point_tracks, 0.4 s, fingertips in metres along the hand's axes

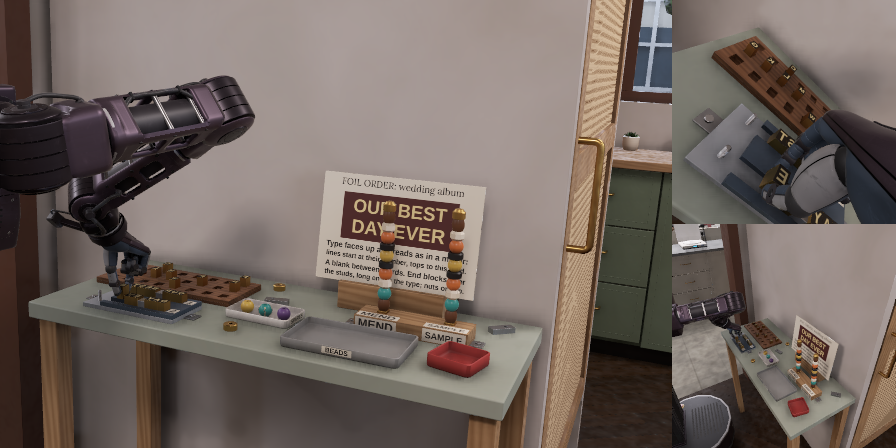R -377 111 1378, -5 98 21, 40 -18 90, 6, tips 13 26 104, 13 52 105, 6 38 53, -8 36 47, -18 35 42. Base. Camera 462, 5 -98 -21
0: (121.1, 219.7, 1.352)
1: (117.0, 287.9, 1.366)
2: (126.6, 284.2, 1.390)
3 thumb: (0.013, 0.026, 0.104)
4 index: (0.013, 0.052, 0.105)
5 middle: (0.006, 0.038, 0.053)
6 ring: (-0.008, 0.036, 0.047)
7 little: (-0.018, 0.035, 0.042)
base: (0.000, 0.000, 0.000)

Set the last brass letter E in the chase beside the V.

0: (120.8, 221.7, 1.353)
1: (117.9, 289.5, 1.370)
2: (125.0, 286.6, 1.388)
3 thumb: (0.014, 0.039, 0.100)
4 index: (0.015, 0.041, 0.101)
6 ring: (-0.008, 0.035, 0.047)
7 little: (-0.018, 0.034, 0.043)
